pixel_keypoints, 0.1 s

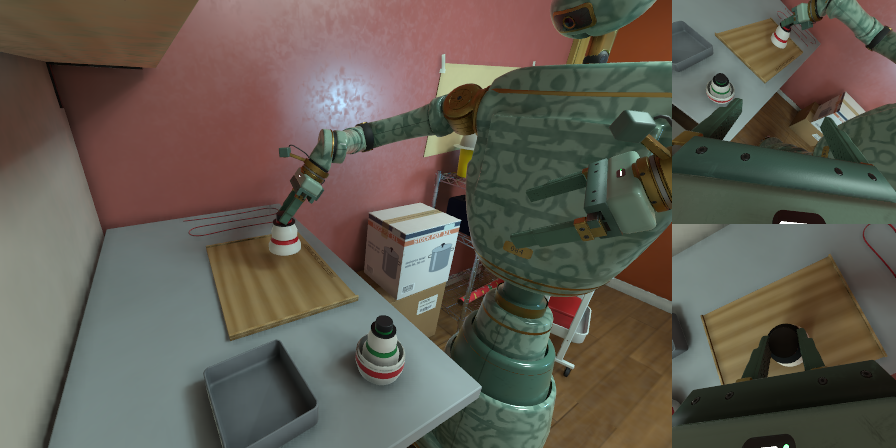R -132 -22 763, -58 79 19, -27 -41 87, 36. L 281 -13 434, -58 25 77, 56 -57 60, 110. Base. Camera 449, 3 -91 -41

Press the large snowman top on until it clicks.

R487428456463496451457485439 L806442500
